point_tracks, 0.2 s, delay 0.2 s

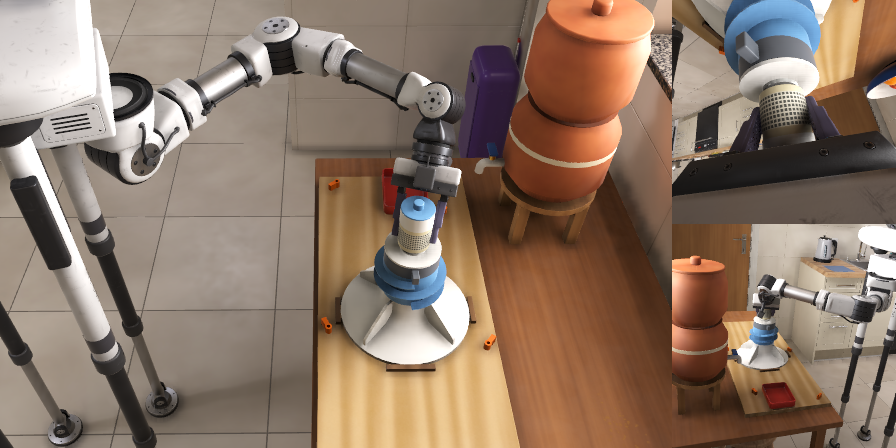R 136 15 1155, -19 98 9, 96 21 -18, 55. Camera 1078, 1 -70 -72
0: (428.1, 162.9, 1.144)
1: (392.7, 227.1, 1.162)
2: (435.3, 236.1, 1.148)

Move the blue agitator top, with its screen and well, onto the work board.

0: (422.9, 138.0, 1.127)
1: (389.9, 204.2, 1.144)
2: (428.1, 211.8, 1.132)
